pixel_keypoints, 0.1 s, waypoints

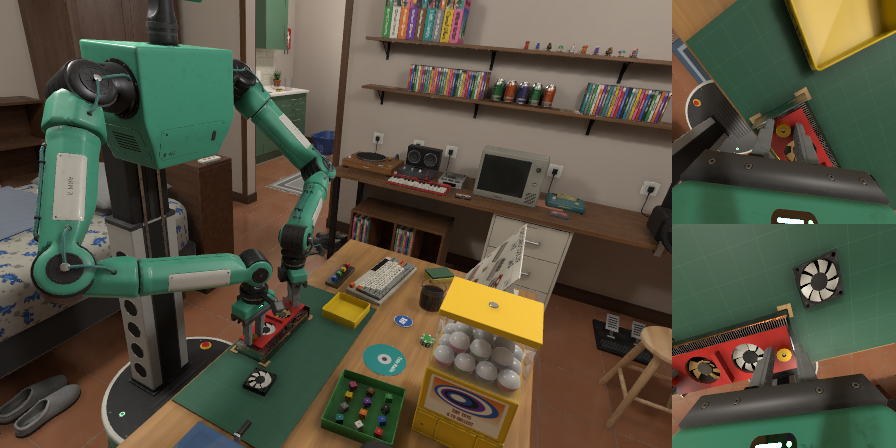R -215 291 1026, -9 90 42, -53 31 -79, 30. L -129 227 1185, -7 91 42, 40 41 -82, 30. Camera 773, 8 -91 -41

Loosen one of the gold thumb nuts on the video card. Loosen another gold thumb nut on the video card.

R418607501426660493408668508 L457559500455618498458604501
